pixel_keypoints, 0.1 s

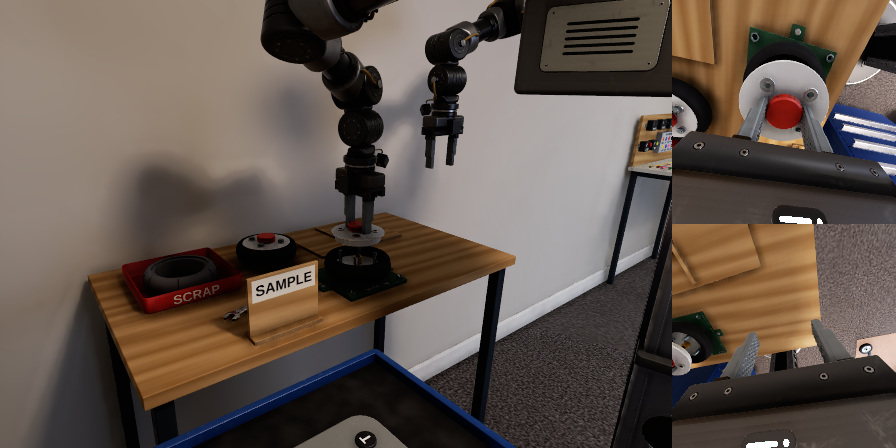R 277 -165 1145, -1 95 30, 80 -17 57, 70. L 48 3 937, -1 95 30, 61 25 -75, 44. Base. Camera 1255, 1 -95 -30

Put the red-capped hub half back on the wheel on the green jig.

R606338500 L523432506529517510513507502 B500500500
